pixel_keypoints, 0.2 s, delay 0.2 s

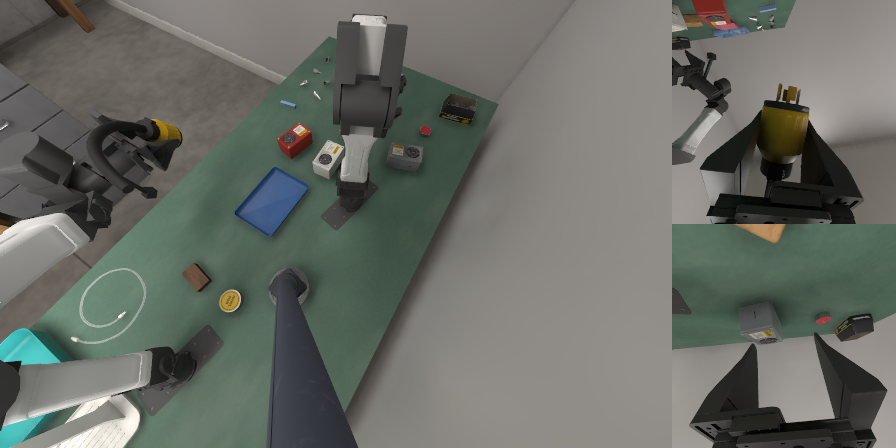R 144 -298 676, 65 39 65, 22 -92 33, 75. L -389 -198 505, 45 -81 37, -83 -53 -14, 54. Camera 619, 0 -36 -93

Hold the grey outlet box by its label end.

R529323497549386493554349496 L285425500315355501341380498
